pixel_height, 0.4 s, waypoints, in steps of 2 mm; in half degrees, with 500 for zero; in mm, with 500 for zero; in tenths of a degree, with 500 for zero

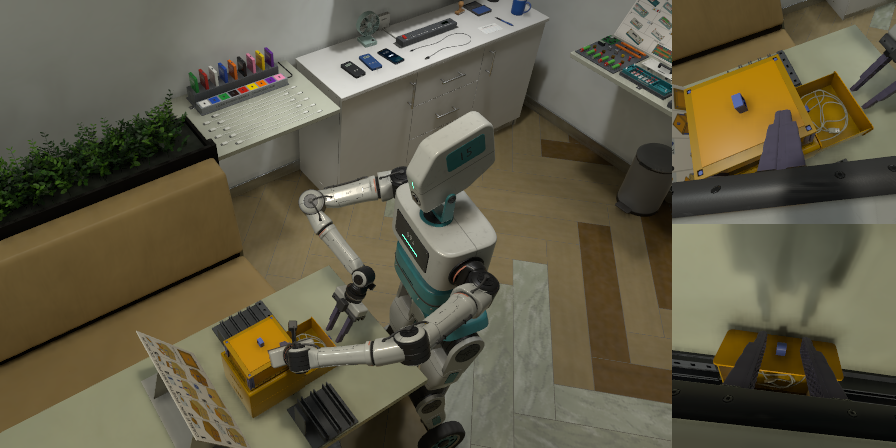R 27 1852 1245, -35 90 -24, 57 0 -82, 48. L -130 1664 1069, -23 74 63, 94 0 34, 0. Base. Camera 1906, 1 72 69, 100 -2 0

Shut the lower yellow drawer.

R320342020502500497500 L283346120500500500501 B500500500
